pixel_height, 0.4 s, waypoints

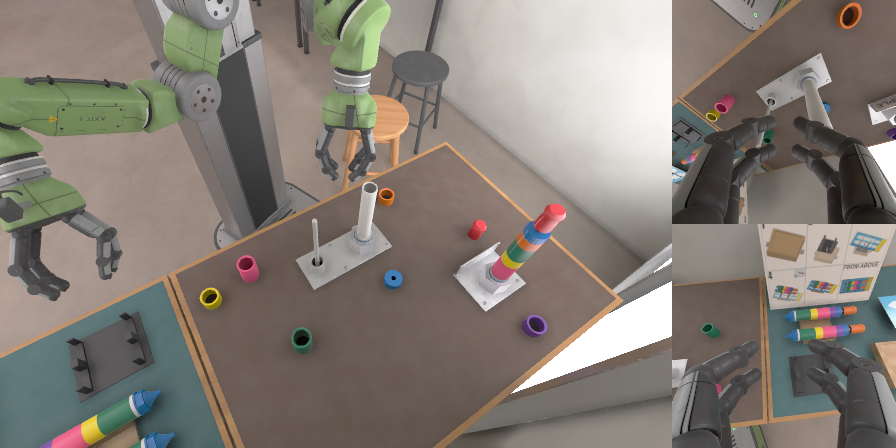R -373 486 226, 30 74 -60, -89 0 -45, 53, tips 18 -35 146, 18 35 146, -18 35 146, -18 -35 147. L 21 497 457, -6 95 -31, 100 5 -2, 18, tips 18 18 146, 18 -17 146, -18 -16 146, -18 17 146. Camera 747, 1 83 55, 100 -1 0

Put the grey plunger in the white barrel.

R081276261500500500501t500500500i500501500m500501500r500500500 L327172248490416538503t500502501i500498501m500498501r500502501
